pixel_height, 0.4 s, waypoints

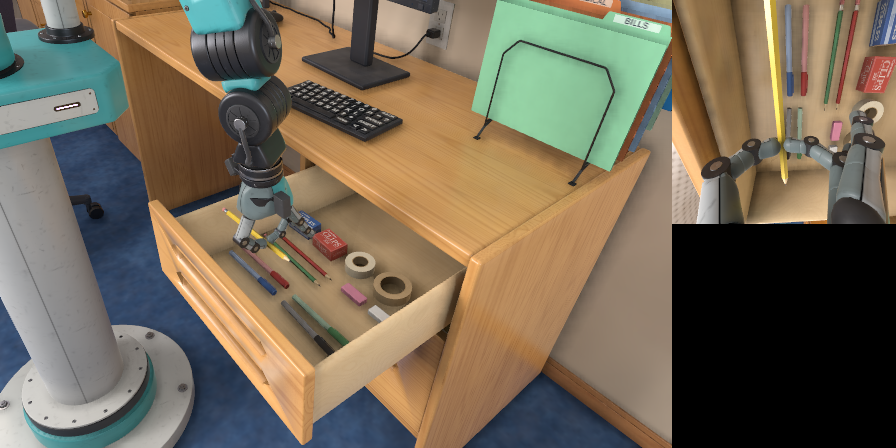R -77 491 584, 4 100 2, 73 -4 69, 2, tips 0 -11 107, 19 70 120, 0 6 109, -19 70 120. Camera 621, 3 61 79, 100 -6 0

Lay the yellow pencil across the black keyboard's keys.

R267230157500500500498t500504498i500499501m500492495r500504497
